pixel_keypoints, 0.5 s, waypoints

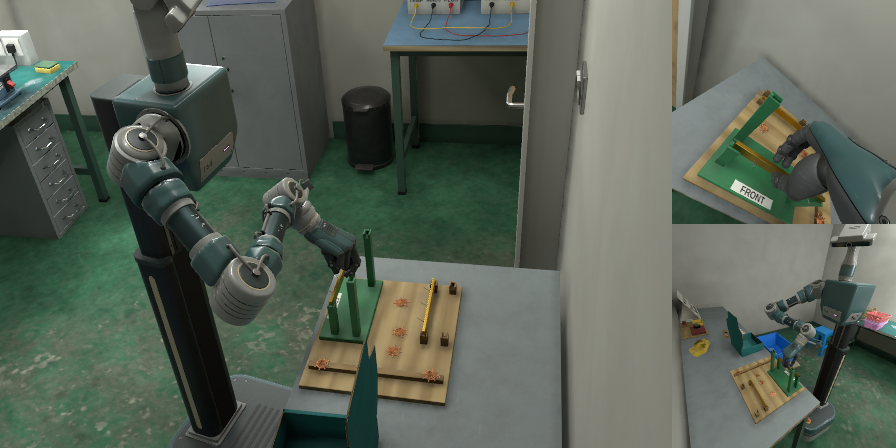R 14 104 1633, 11 83 54, 96 5 -28, 11, tips 16 32 125, 24 58 126, 6 59 126, -10 43 57, -22 41 51. Base. Camera 1938, -10 -81 -58

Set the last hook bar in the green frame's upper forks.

R533492479528555483547557482t500494499i499509499m500508499r500498508l500498507
